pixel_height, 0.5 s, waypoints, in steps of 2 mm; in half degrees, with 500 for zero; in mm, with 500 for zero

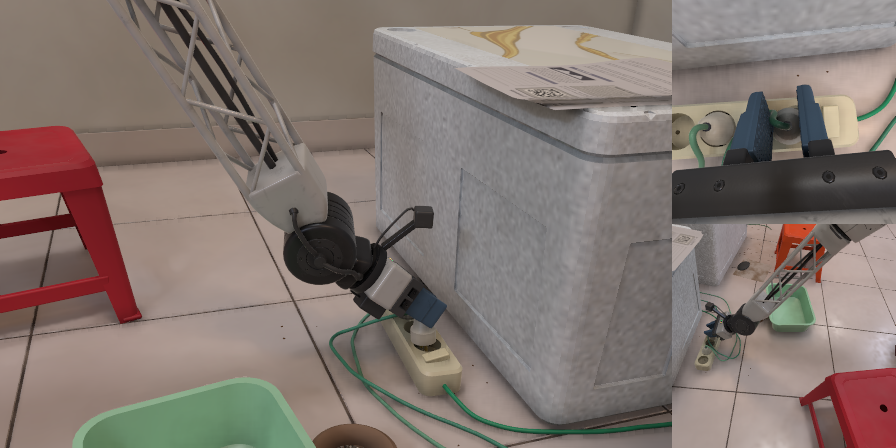R 135 462 792, 79 60 12, 27 -16 -95, 24. Camera 548, 1 39 92, 100 -2 0

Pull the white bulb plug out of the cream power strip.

R434315045541499512476
